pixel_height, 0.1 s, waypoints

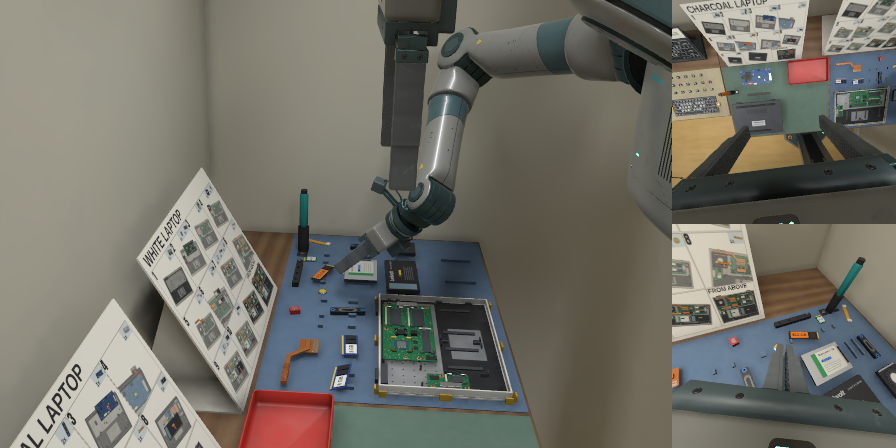R 36 666 1365, -60 71 38, 54 0 84, 5. L 69 223 714, 0 100 0, 0 0 100, 128. Base. Camera 736, 1 39 92, 100 -3 0

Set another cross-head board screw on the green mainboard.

R379283056500502500495 L396153513500500500500 B500500500
